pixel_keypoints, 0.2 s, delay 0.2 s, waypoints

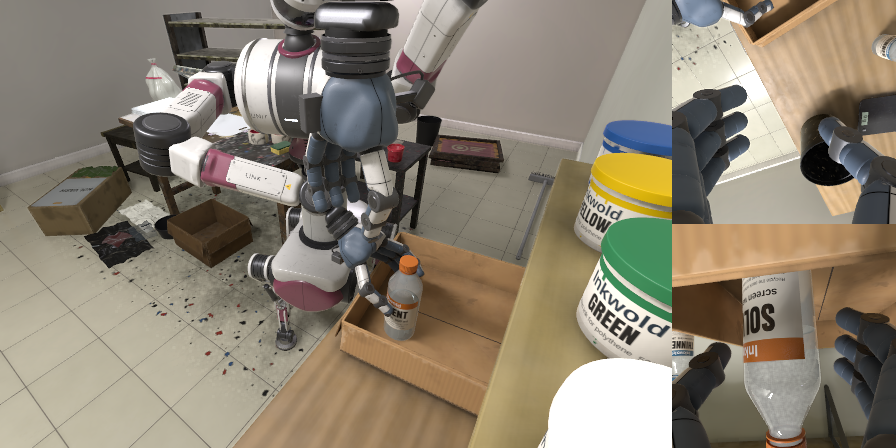R 119 124 635, 66 75 -1, 56 -48 68, 85, tips 0 -54 145, 23 48 147, 0 49 147, -23 50 147. L 19 -16 380, 1 82 58, 46 51 -73, 58, tips 0 38 145, 23 -37 146, 0 -38 147, -23 -36 146. Camera 579, -1 -82 -57

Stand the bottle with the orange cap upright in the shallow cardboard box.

R510496483536598471566541493t500492500i500510500m500510500r500510499 L518317501534505494499455503i500500500m500500500r500500500
